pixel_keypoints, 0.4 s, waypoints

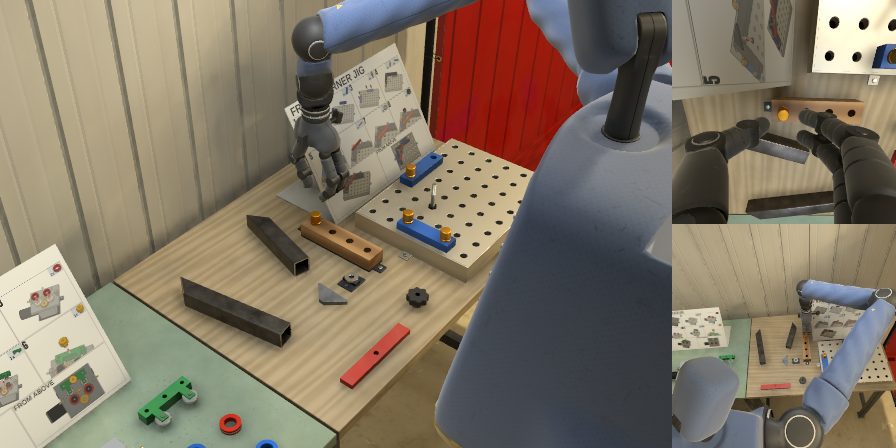R -40 -87 1864, 1 78 62, 75 40 -52, 36, tips 0 -30 176, 15 28 178, -15 29 178. Base. Camera 1238, 0 -78 -63

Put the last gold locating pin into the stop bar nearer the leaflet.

R476392508469453506485465508t500500500i500500500m500500500 B500500500
